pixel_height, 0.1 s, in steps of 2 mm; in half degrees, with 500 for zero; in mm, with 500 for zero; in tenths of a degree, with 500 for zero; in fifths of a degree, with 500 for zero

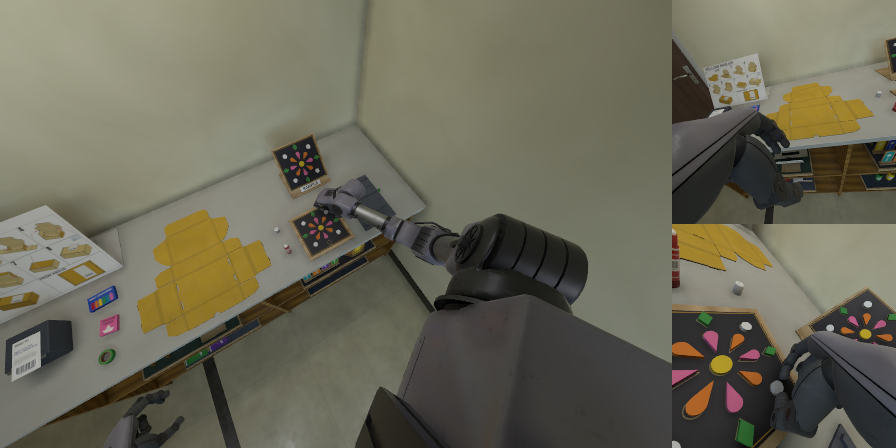R -44 860 471, 0 100 0, -89 0 45, 9, tips 15 27 108, 22 59 110, 5 44 63, -12 43 57, -28 40 51. L -383 647 -167, 22 94 26, 76 -1 -64, 50, tips 15 -14 124, 23 -79 125, 5 -79 125, -11 -41 66, -27 -38 59. Base. Head -60 65. Camera 1660, 0 90 43, 100 0 0

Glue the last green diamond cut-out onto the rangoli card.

R331205407494510502511t500492500i501511500m500498507r500499504l501497505 L169409506t500500500i500501500m500499500r500500499l500500500 B500500500
